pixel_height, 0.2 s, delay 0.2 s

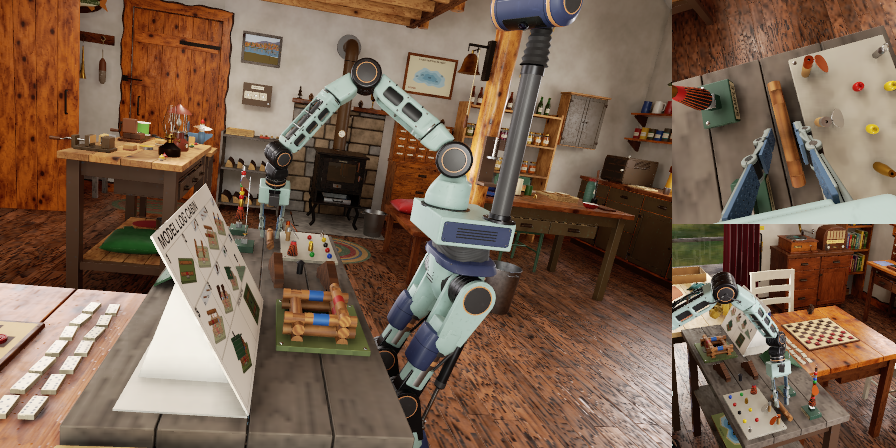R -163 417 1514, -4 95 32, 99 -1 14, 35. Base. Camera 457, 3 23 97, 99 -14 0

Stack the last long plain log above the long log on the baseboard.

R269234026500500500500 B500500500
